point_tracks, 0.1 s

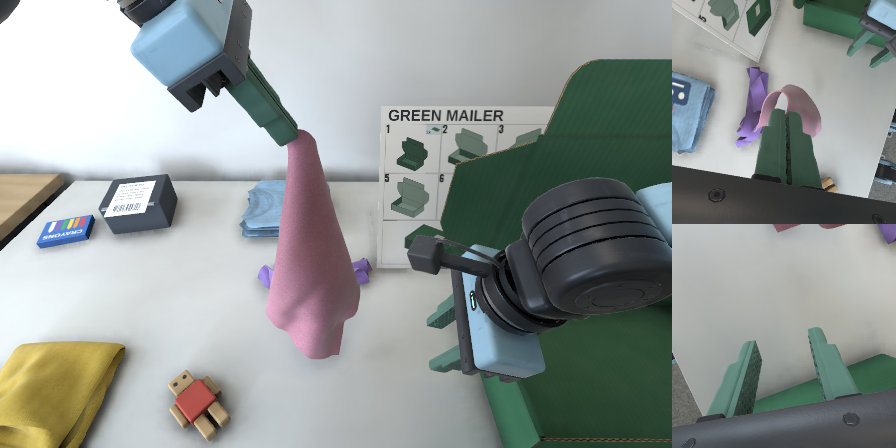R 121 136 383, -24 58 78, 12 -78 62, 40. L -49 -89 302, 46 50 73, 11 78 -61, 1. Base. Head 0 41. Camera 1275, 0 -75 -66
0: (506.0, 299.1, 0.290)
1: (441.4, 367.5, 0.365)
2: (437.3, 316.1, 0.402)
10: (173.8, -7.2, 0.214)
11: (281.1, 133.1, 0.295)
12: (280.8, 119.3, 0.308)
base: (0.000, 0.000, 0.000)
head: (-0.002, 0.723)

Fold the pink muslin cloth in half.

10: (174.0, -7.5, 0.214)
11: (281.2, 132.7, 0.295)
12: (280.7, 119.6, 0.308)
head: (-0.002, 0.725)
